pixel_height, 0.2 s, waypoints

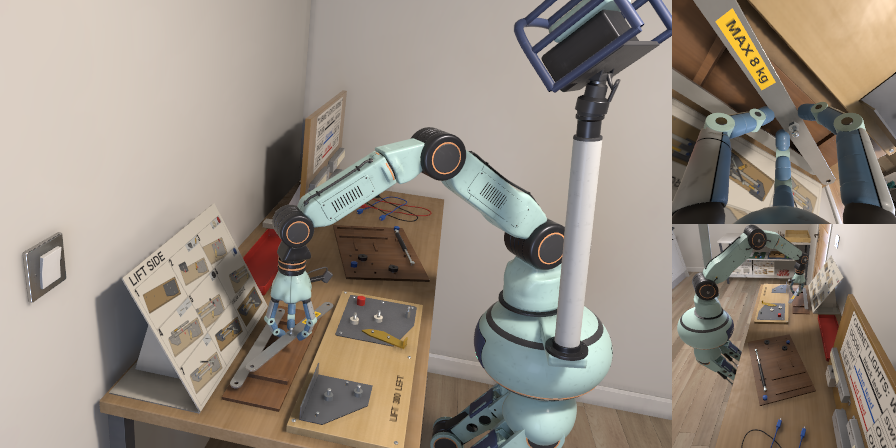R -36 720 1120, 4 100 -1, 2 -1 -100, 29, tips 0 -21 145, 23 13 147, -18 8 145. Base. Camera 784, 3 38 93, 100 -9 0

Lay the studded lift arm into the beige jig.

R295325079502529500484t500504498i490494496m505499498 B500500500
